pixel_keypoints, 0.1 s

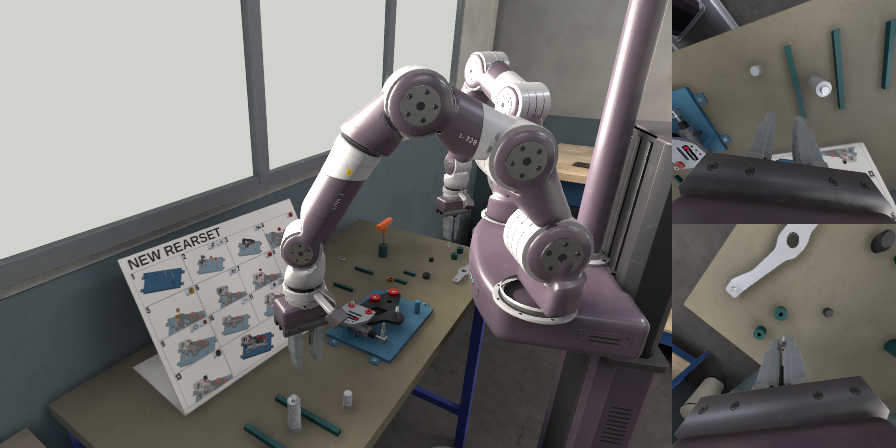R 353 32 1344, 0 92 40, -92 16 -36, 8. L -53 236 775, 0 92 39, -88 19 -44, 27. Base. Camera 623, 0 -92 -39

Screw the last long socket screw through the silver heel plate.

R605458474603513476600515473 L468610500457702500481689500 B500500500
